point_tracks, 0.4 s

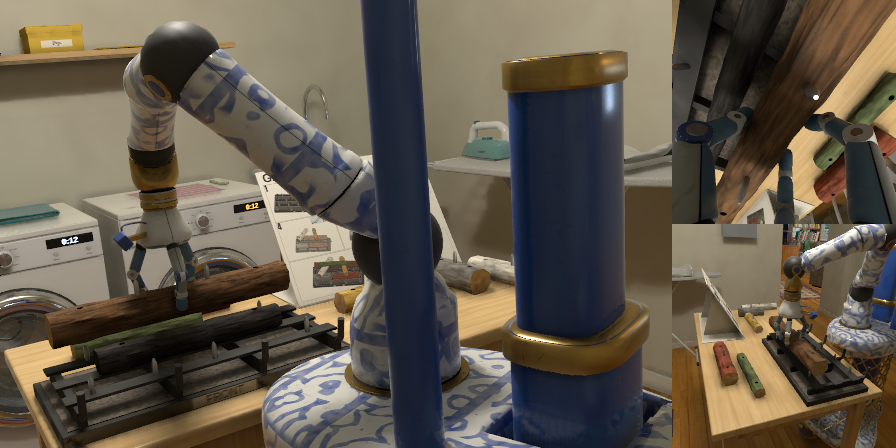R -273 119 1215, 9 98 20, -52 -13 85, 58, tips 0 -46 147, 27 18 145, -27 18 145. Base. Camera 452, -9 -98 -20
0: (161.3, 224.1, 1.191)
1: (178.8, 299.6, 1.182)
2: (163.4, 289.5, 1.248)
3: (0.000, -0.046, 0.147)
4: (0.027, 0.018, 0.145)
5: (-0.027, 0.018, 0.145)
base: (0.000, 0.000, 0.000)

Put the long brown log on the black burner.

0: (160.2, 225.8, 1.193)
1: (176.4, 300.1, 1.190)
2: (164.1, 292.3, 1.244)
3: (0.000, -0.024, 0.142)
4: (0.024, 0.003, 0.142)
5: (-0.024, 0.003, 0.142)
